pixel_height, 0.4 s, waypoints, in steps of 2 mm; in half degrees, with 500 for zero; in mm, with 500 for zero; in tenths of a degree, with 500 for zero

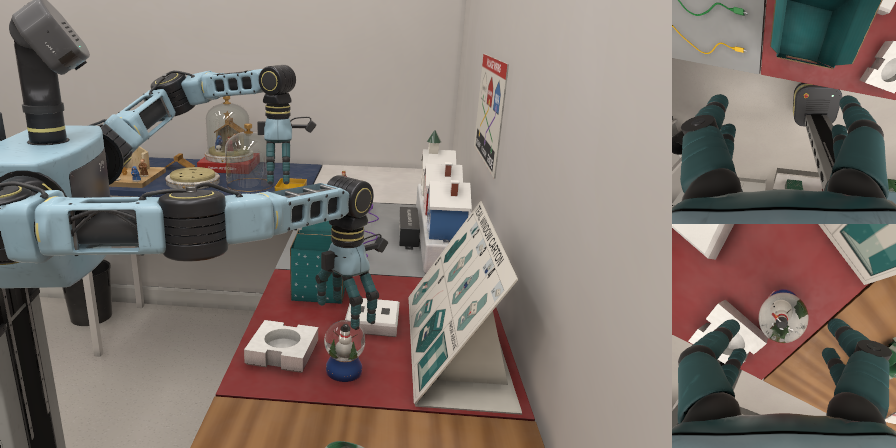R 28 523 966, 0 100 -1, 58 -1 -82, 91, tips 19 -54 131, 19 54 131, -19 54 131, -19 -54 131. L -134 367 1367, 0 100 0, 8 0 -100, 112, tips 19 66 131, 19 -66 131, -19 -66 131, -19 66 131. Base. Camera 1466, 1 34 94, 100 -2 0

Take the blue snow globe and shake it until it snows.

R345325451501500500501t500500500i500501500m500501500r500500500 L278171549500500500500
